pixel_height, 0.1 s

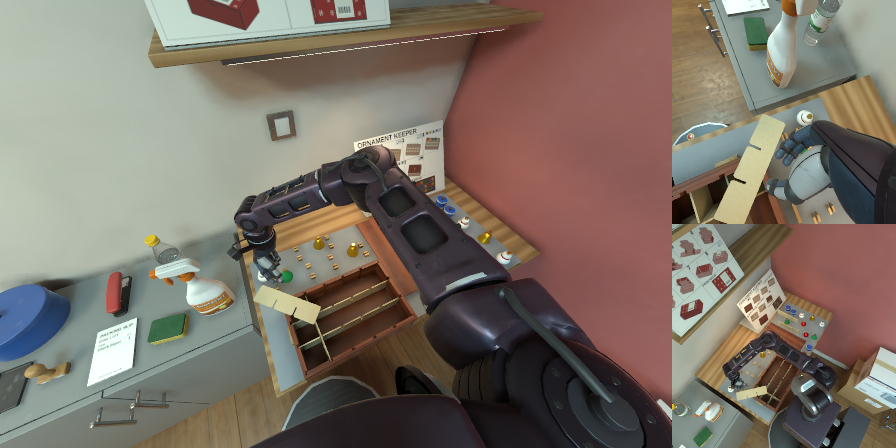R -156 545 268, 49 74 -47, -62 67 41, 24, tips 13 21 104, 20 58 105, 5 58 105, -8 34 56, -18 33 51. Base. Head -20 50. Camera 706, 0 77 64, 100 0 0

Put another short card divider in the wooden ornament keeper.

R276277154489530494501t500500500i500500500m500500500r500500500l500500500 B500500500
